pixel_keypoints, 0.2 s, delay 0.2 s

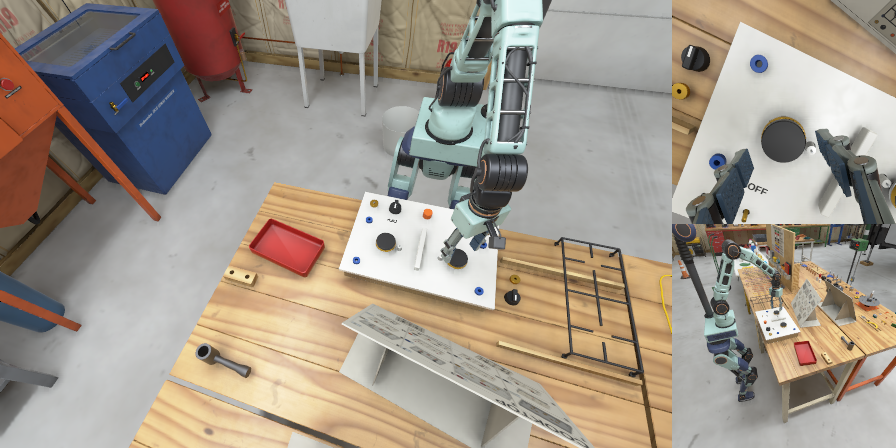R 315 63 818, 6 56 83, -92 35 -16, 72. Base. Camera 1717, -6 -56 -82

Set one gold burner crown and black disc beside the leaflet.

R636499509638529508607549508 B500500500
